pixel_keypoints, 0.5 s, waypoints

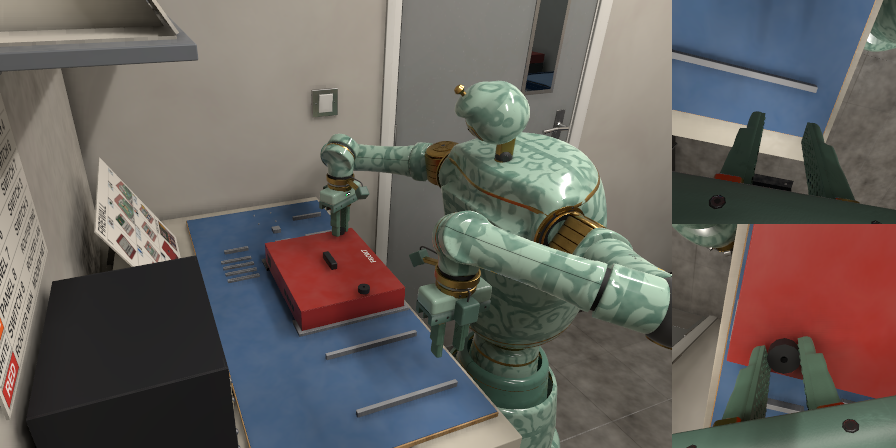R 11 13 1310, 0 89 46, -63 36 -69, 25. L 189 205 852, 0 89 46, 93 -17 34, 32. Base. Camera 703, 1 -89 -46

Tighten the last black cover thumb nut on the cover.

R503443500506506488499506514 L618591500 B500500500
